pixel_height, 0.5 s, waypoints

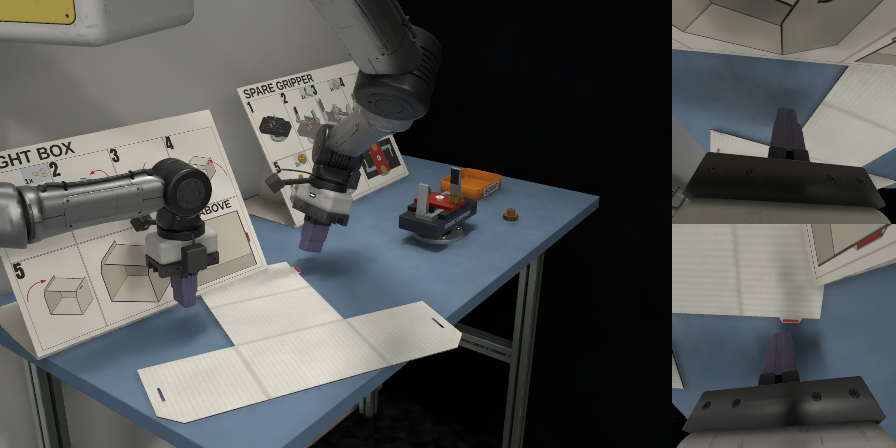R -44 533 1208, -27 94 -21, -61 0 79, 0. L -230 534 1018, -3 100 -3, 79 4 62, 0. Base. Camera 584, 0 38 93, 100 0 0

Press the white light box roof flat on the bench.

R310244050500500500501 L183295050500500500500 B500500561
